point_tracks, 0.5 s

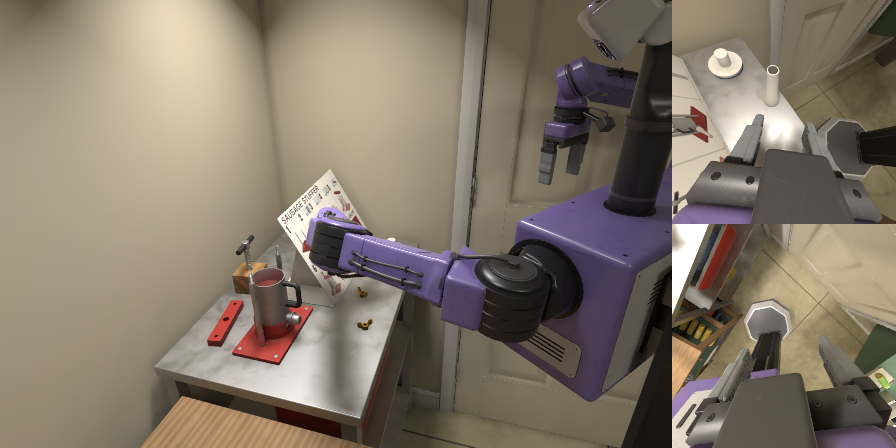R 521 -117 963, 6 90 44, 86 -27 44, 94. L 122 95 1198, 66 45 60, 48 35 -80, 56. Base. Camera 722, -6 -90 -43
0: (568.0, 120.9, 0.911)
1: (542.8, 178.1, 0.938)
2: (573.0, 167.5, 0.988)
10: (350.7, 238.2, 1.126)
11: (384.8, 261.5, 1.167)
12: (369.9, 250.5, 1.228)
base: (0.000, 0.000, 0.000)

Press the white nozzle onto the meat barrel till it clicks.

0: (568.2, 121.0, 0.911)
1: (543.0, 178.0, 0.938)
2: (573.1, 167.5, 0.988)
10: (368.2, 233.9, 1.145)
11: (397.6, 253.0, 1.209)
12: (377.6, 245.0, 1.259)
